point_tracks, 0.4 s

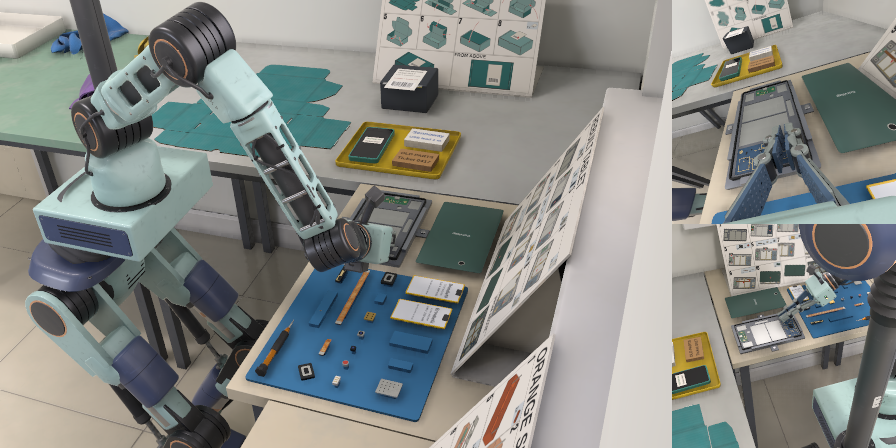R 92 24 1410, 35 -3 94, 93 15 -34, 5. Base. Camera 1642, -8 -82 -57
0: (364.1, 239.1, 1.297)
1: (378.1, 234.9, 1.414)
2: (390.9, 237.0, 1.406)
base: (0.000, 0.000, 0.000)

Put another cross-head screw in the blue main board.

0: (355.8, 236.8, 1.273)
1: (369.9, 234.2, 1.390)
2: (384.3, 236.6, 1.381)
